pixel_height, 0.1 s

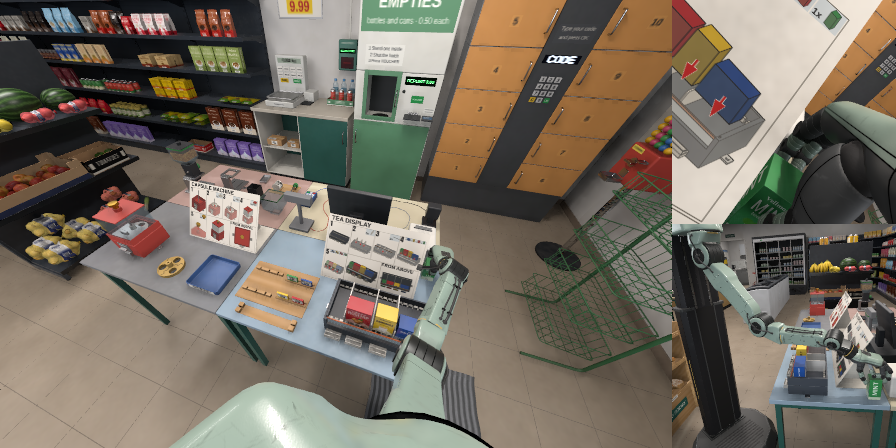R 426 814 607, 8 97 23, 32 -25 92, 55, tips 20 19 149, 31 93 150, 8 92 150, -13 49 80. Base. Head 51 43. Camera 896, 0 68 73, 100 0 0

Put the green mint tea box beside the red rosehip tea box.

R431264081500500500493t500504500i500495500m500495500r500500500 B500500500 E500500
